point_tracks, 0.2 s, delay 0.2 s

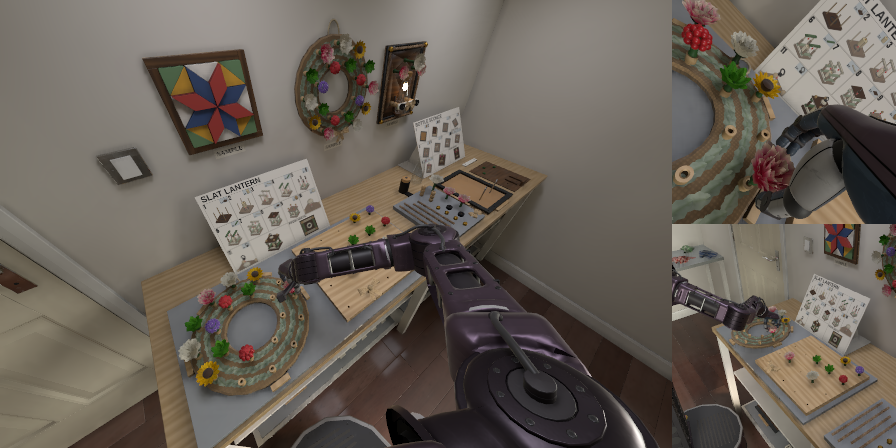R -132 179 675, 0 72 70, -66 -52 54, 46, tips 12 10 104, 20 69 105, 5 69 105, -8 35 49, -18 35 44. Base. Head -26 44. Camera 709, 0 -72 -70
0: (284.3, 258.6, 0.592)
1: (296.9, 290.9, 0.657)
2: (284.6, 276.0, 0.693)
3: (0.012, 0.010, 0.104)
4: (0.020, 0.069, 0.105)
5: (0.005, 0.069, 0.105)
6: (-0.008, 0.035, 0.049)
7: (-0.018, 0.035, 0.044)
base: (0.000, 0.000, 0.000)
head: (-0.452, 0.768)

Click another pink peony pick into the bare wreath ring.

0: (284.7, 260.6, 0.598)
1: (295.7, 290.6, 0.668)
2: (286.2, 279.1, 0.696)
3: (0.013, 0.017, 0.104)
4: (0.019, 0.065, 0.105)
5: (0.005, 0.067, 0.105)
6: (-0.008, 0.034, 0.050)
